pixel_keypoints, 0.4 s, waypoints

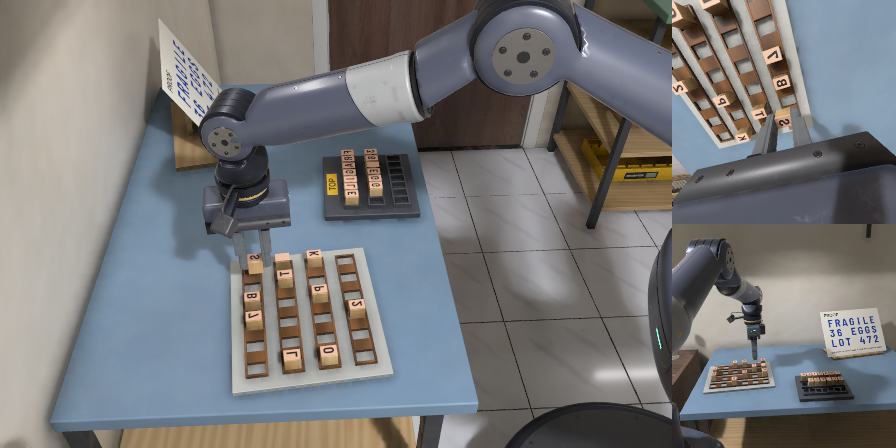R -116 49 893, 2 75 66, -99 10 -9, 21. Camera 698, -1 -75 -67

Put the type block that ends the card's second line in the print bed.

R488375579500471571480473573
